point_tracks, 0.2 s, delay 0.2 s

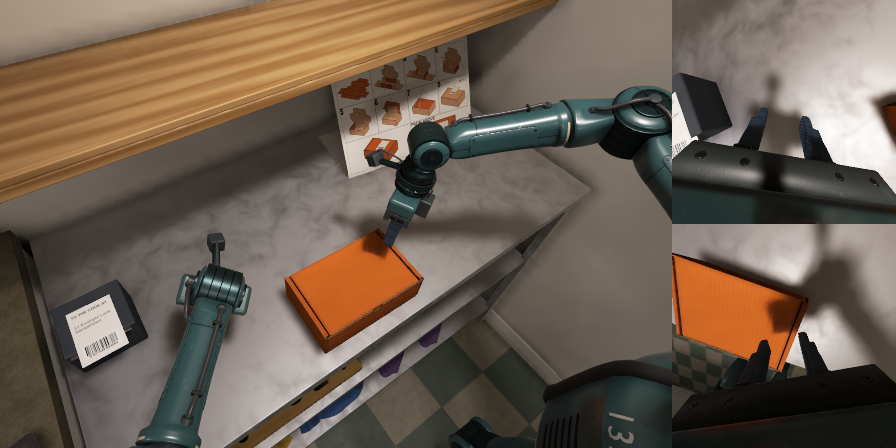R 114 16 778, -17 68 72, 42 -61 67, 40. L -235 143 736, -34 25 91, 93 24 28, 44. Base. Camera 751, 4 -62 -79
0: (410.7, 185.9, 0.692)
1: (387.5, 240.4, 0.757)
2: (397.0, 221.6, 0.798)
10: (214.3, 293.5, 0.627)
11: (227.7, 301.7, 0.745)
12: (193.0, 295.4, 0.727)
base: (0.000, 0.000, 0.000)

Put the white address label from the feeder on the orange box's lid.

0: (413.1, 182.2, 0.696)
1: (388.6, 236.2, 0.762)
2: (399.4, 218.7, 0.801)
10: (187.4, 356.0, 0.587)
11: (180.3, 342.2, 0.697)
12: (152.7, 326.4, 0.668)
